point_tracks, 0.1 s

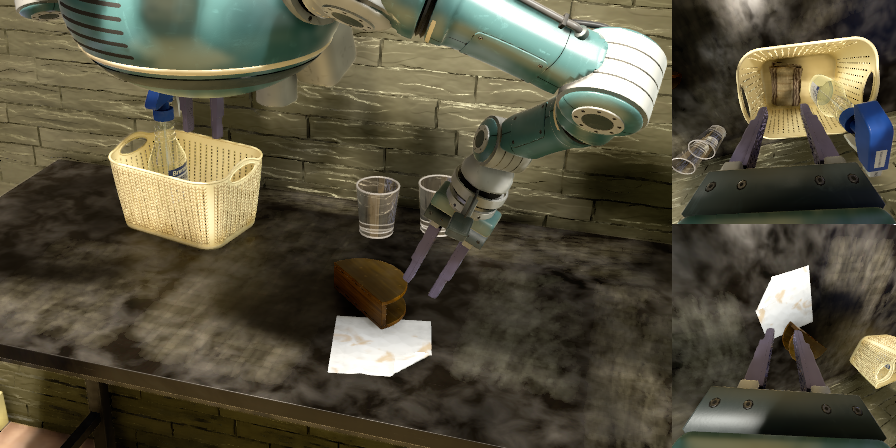R 116 73 1116, -34 72 60, -83 -53 16, 28. L -218 -158 1395, -1 89 45, -87 -24 44, 48. Camera 682, 1 -89 -45
0: (462.7, 212.2, 1.044)
1: (438.7, 288.9, 1.112)
2: (407.6, 269.2, 1.120)
10: (197.4, 54.5, 1.340)
11: (185.4, 122.6, 1.410)
12: (218.5, 130.3, 1.380)

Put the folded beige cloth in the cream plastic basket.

done
